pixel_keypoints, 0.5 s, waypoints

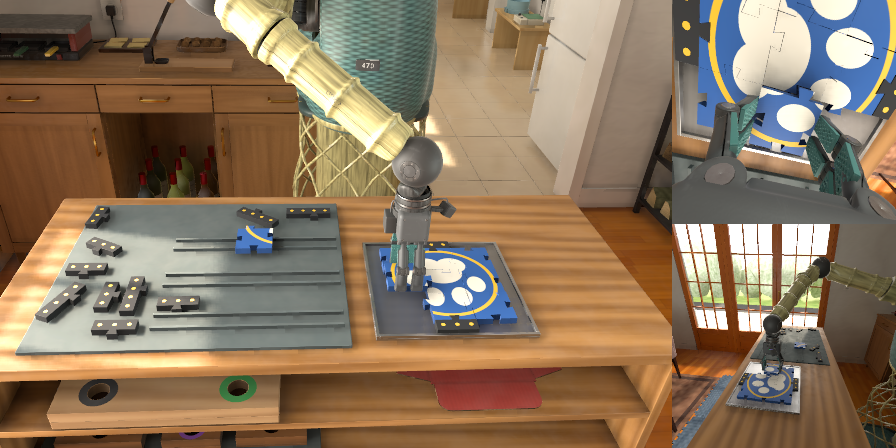R 134 89 1140, -2 85 53, 3 53 -85, 73. Base. Camera 725, 2 -84 -53

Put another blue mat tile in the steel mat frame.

R574491503565551500572591505 B500500500
